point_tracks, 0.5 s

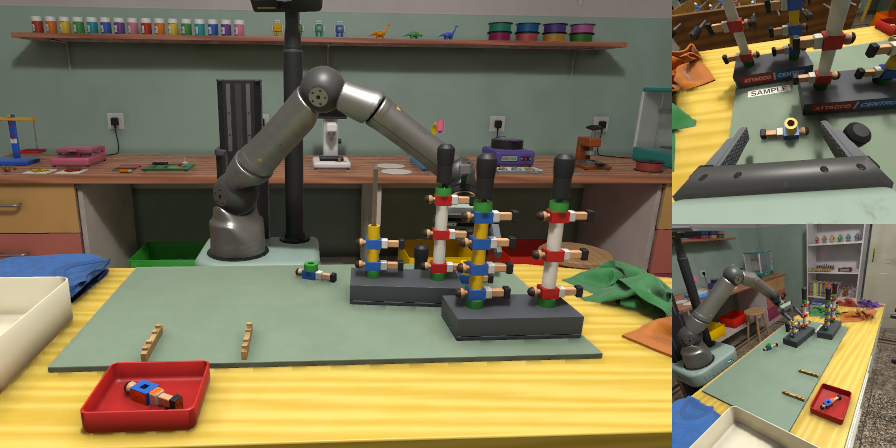R 271 53 1039, -5 77 -64, -100 -2 4, 103. Base. Camera 393, 1 -96 -27
0: (461.8, 204.9, 1.115)
1: (499.0, 249.7, 1.036)
2: (438.0, 248.1, 1.041)
base: (0.000, 0.000, 0.000)

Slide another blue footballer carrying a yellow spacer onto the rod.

0: (462.3, 226.2, 1.103)
1: (500.3, 273.2, 1.025)
2: (438.7, 271.7, 1.029)
